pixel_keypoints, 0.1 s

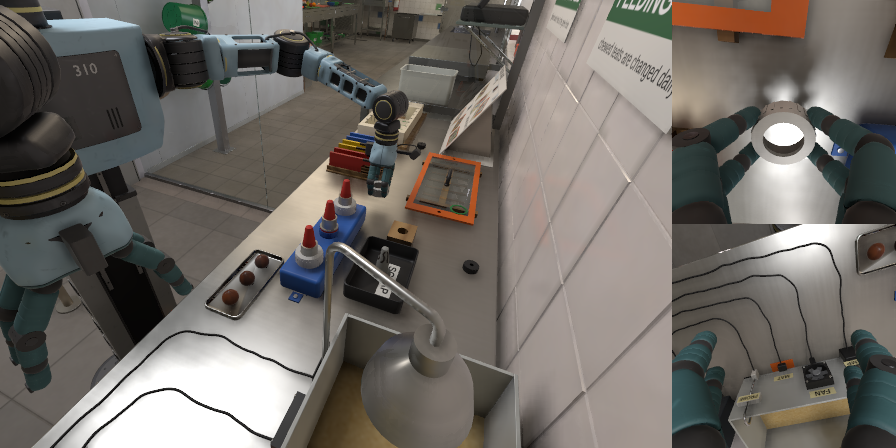R -220 87 320, -5 80 60, 61 -45 65, 112, tips 19 -66 131, 19 66 131, -19 66 131, -19 -66 131. L 121 -103 916, -4 80 60, -30 56 -77, 38, tips 19 26 130, 19 -27 131, -19 -28 131, -19 28 131. Camera 515, 5 -80 -60

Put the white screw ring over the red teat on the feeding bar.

R217481500193705500338576500 L551353459542424468545413457t500487496i500522493m500523493r500477492
